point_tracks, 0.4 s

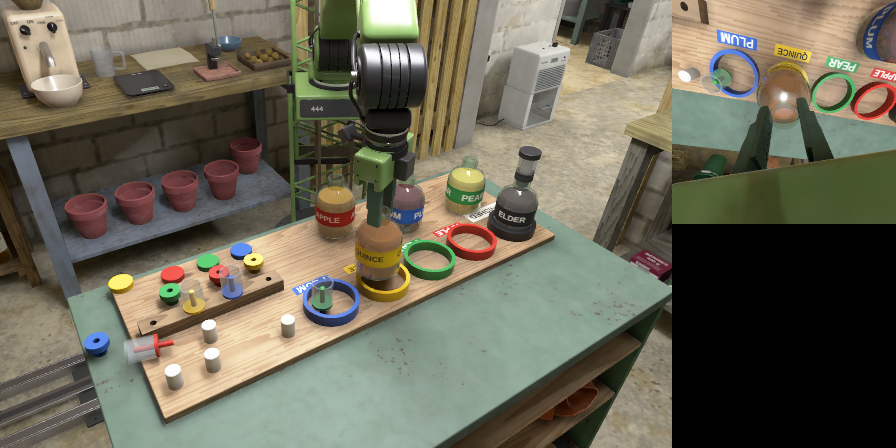R 73 -9 856, -1 81 58, 51 -50 70, 32. Base. Camera 638, 2 -82 -58
0: (383.5, 153.4, 0.786)
1: (371.5, 225.6, 0.838)
2: (385.7, 210.3, 0.874)
base: (0.000, 0.000, 0.000)

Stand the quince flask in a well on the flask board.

0: (392.7, 157.7, 0.786)
1: (384.5, 224.8, 0.849)
2: (389.5, 218.7, 0.863)
